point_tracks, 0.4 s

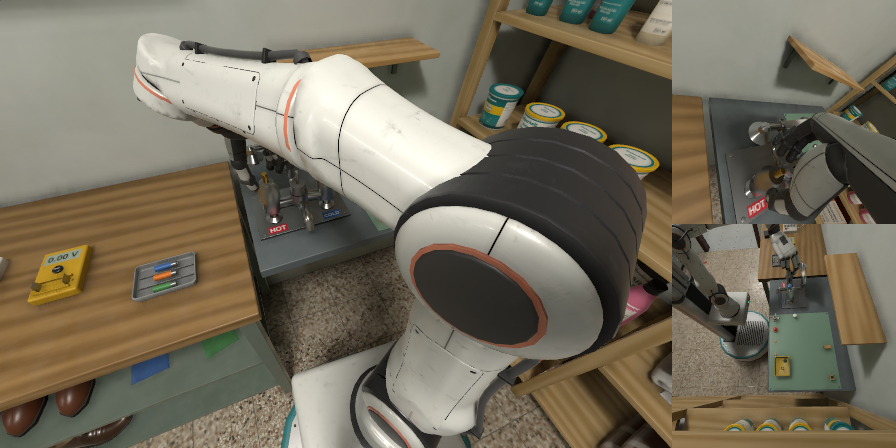R -166 -116 632, 0 66 75, 45 -67 59, 57, tips 22 27 176, 34 105 178, 9 106 178, -14 57 92, -31 56 84. Base. Head -17 49. Camera 1416, 0 -66 -75
0: (251.4, 124.9, 0.542)
1: (252.8, 182.8, 0.610)
2: (273.1, 163.9, 0.655)
3: (0.022, 0.027, 0.176)
4: (0.034, 0.105, 0.178)
5: (0.009, 0.106, 0.178)
6: (-0.014, 0.057, 0.092)
7: (-0.031, 0.056, 0.084)
base: (0.000, 0.000, 0.000)
head: (-0.300, 0.849)

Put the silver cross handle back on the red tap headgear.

0: (260.6, 101.0, 0.508)
1: (261.0, 165.2, 0.575)
2: (281.9, 146.6, 0.621)
3: (0.021, 0.026, 0.176)
5: (0.009, 0.107, 0.178)
6: (-0.014, 0.057, 0.093)
7: (-0.030, 0.056, 0.084)
